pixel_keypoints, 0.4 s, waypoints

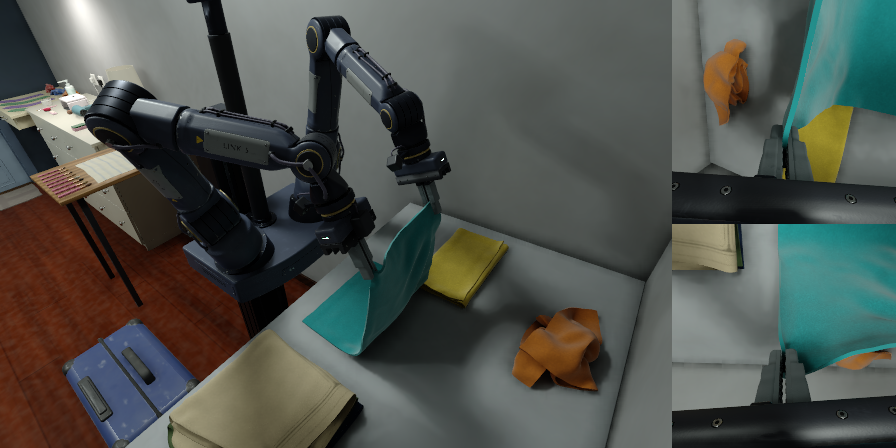R 58 83 649, 42 85 33, 52 -52 68, 3. L 220 -35 815, 38 88 30, -66 4 75, 3. Base. Camera 1600, -8 -81 -58

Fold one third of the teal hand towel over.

R508490501531583498538568504 L583408501596482497603481503 B500500500
